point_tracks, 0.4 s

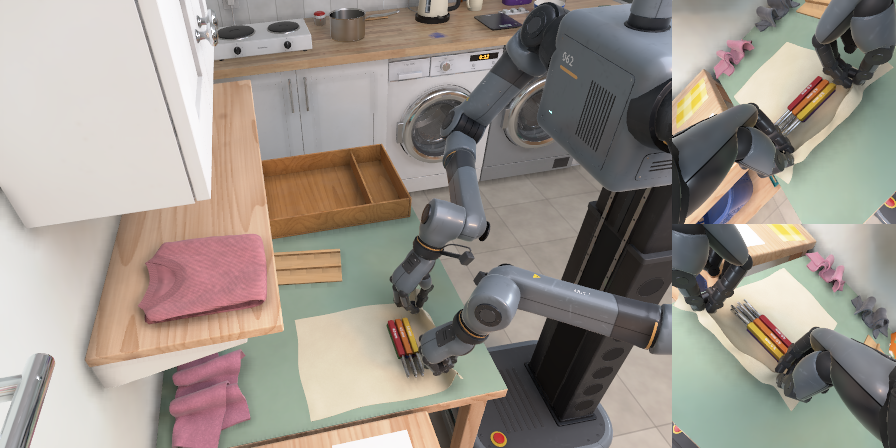R 186 181 1065, 29 70 65, -88 46 -10, 0, tips 17 44 120, 24 58 124, 6 56 123, -14 42 56. L 219 278 945, 29 70 65, 96 -20 -20, 0, tips 17 -38 124, 24 -51 125, 6 -49 125, -14 -42 56. Base. Camera 1699, -5 -77 -64
0: (407.2, 269.3, 0.987)
1: (421.0, 300.9, 1.066)
2: (413.4, 305.1, 1.064)
3: (0.017, 0.044, 0.120)
4: (0.024, 0.058, 0.124)
5: (0.006, 0.056, 0.123)
6: (-0.014, 0.042, 0.056)
10: (435.0, 328.2, 0.867)
11: (448.8, 360.5, 0.943)
12: (438.8, 362.0, 0.947)
13: (0.017, -0.038, 0.124)
14: (0.024, -0.051, 0.125)
15: (0.006, -0.049, 0.125)
16: (-0.014, -0.042, 0.056)
base: (0.000, 0.000, 0.000)

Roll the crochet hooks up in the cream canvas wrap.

0: (404.5, 269.4, 0.986)
1: (419.8, 300.6, 1.065)
2: (412.2, 304.9, 1.063)
3: (0.020, 0.060, 0.113)
4: (0.023, 0.045, 0.119)
5: (0.006, 0.048, 0.119)
6: (-0.013, 0.042, 0.056)
10: (431.7, 328.0, 0.867)
11: (447.3, 360.0, 0.942)
12: (437.1, 361.6, 0.947)
13: (0.020, -0.064, 0.112)
14: (0.023, -0.035, 0.118)
15: (0.006, -0.037, 0.118)
16: (-0.013, -0.042, 0.057)
